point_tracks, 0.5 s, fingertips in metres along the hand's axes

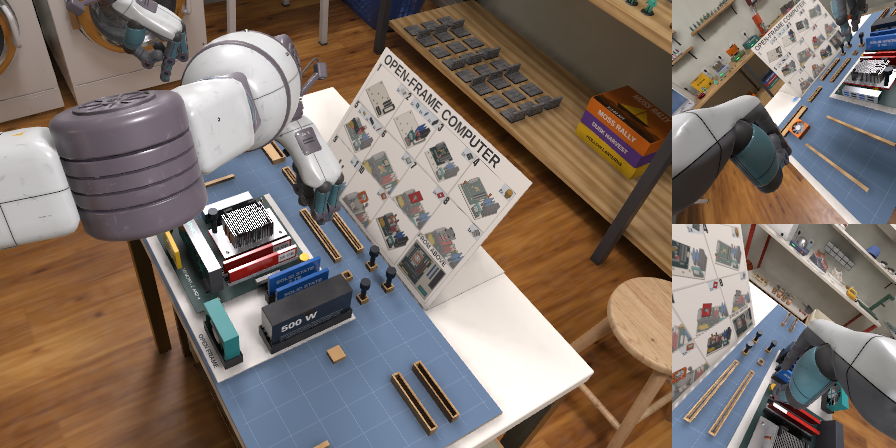R -40 -29 1059, -10 66 74, 57 65 -50, 15, tips 21 33 153, 23 83 155, 9 54 93. L -345 -304 1226, -8 65 75, -99 2 -12, 0, tips 30 -54 100, 26 -60 154, 8 -54 93. Camera 926, 8 -66 -75
0: (317.2, 154.4, 0.970)
1: (306.3, 199.7, 1.068)
2: (317.7, 212.7, 1.050)
3 thumb: (0.021, 0.033, 0.153)
4 index: (0.023, 0.083, 0.155)
5 middle: (0.009, 0.054, 0.093)
10: (154.4, 17.2, 1.135)
11: (157.8, 71.4, 1.225)
12: (168.0, 71.5, 1.227)
13 thumb: (0.030, -0.054, 0.100)
14 index: (0.026, -0.060, 0.154)
15 middle: (0.008, -0.054, 0.093)

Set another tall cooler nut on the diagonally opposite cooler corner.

0: (385.3, 177.3, 0.981)
1: (367.9, 220.5, 1.079)
2: (382.9, 232.1, 1.064)
3 thumb: (0.022, 0.032, 0.153)
4 index: (0.022, 0.083, 0.155)
5 middle: (0.009, 0.054, 0.092)
10: (154.1, 17.0, 1.135)
11: (157.6, 71.2, 1.224)
12: (167.8, 71.3, 1.227)
13 thumb: (0.030, -0.054, 0.101)
14 index: (0.026, -0.059, 0.154)
15 middle: (0.008, -0.054, 0.094)
